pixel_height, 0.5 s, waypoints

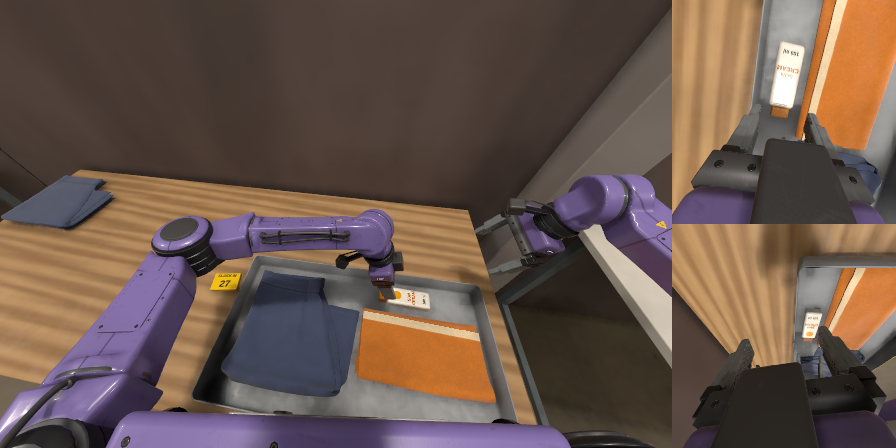R 363 439 301, -34 93 17, -2 17 -98, 94. L 139 538 269, 34 94 -5, -16 1 -99, 63. Base. Camera 645, 0 75 66, 100 0 0

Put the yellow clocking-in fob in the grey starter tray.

R489249206500500500500 L330271127501494514505 B500500500
